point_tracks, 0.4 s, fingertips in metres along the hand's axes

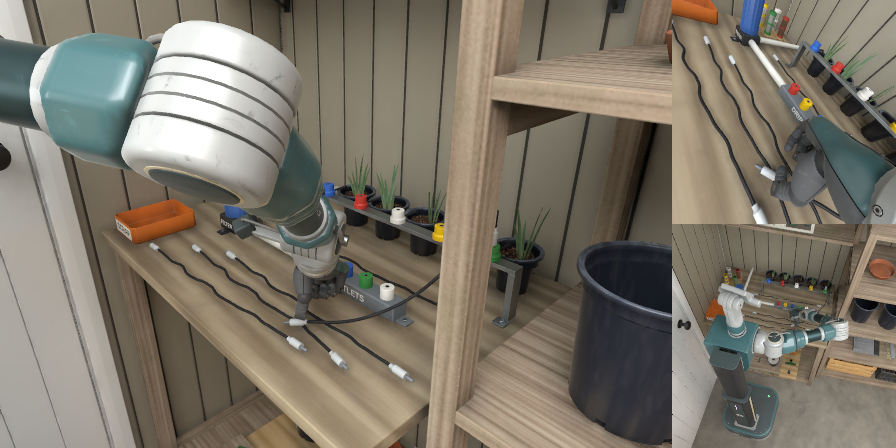R -49 139 807, -15 89 43, 21 -40 89, 13, tips 17 27 106, 17 66 107, 6 44 74, -10 40 66, -22 39 60. Base. Camera 480, -2 -91 -41
0: (314.4, 243.7, 0.756)
1: (302.4, 312.8, 0.793)
2: (307.7, 301.8, 0.822)
3 thumb: (0.017, 0.027, 0.106)
4 index: (0.017, 0.066, 0.107)
5 middle: (0.006, 0.044, 0.074)
6 ring: (-0.010, 0.040, 0.066)
7 little: (-0.022, 0.039, 0.060)
base: (0.000, 0.000, 0.000)

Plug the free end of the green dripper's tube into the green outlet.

0: (320.3, 250.7, 0.744)
1: (299.8, 318.5, 0.781)
2: (304.9, 306.7, 0.812)
3 thumb: (0.017, 0.026, 0.106)
4 index: (0.017, 0.067, 0.108)
7 little: (-0.021, 0.039, 0.060)
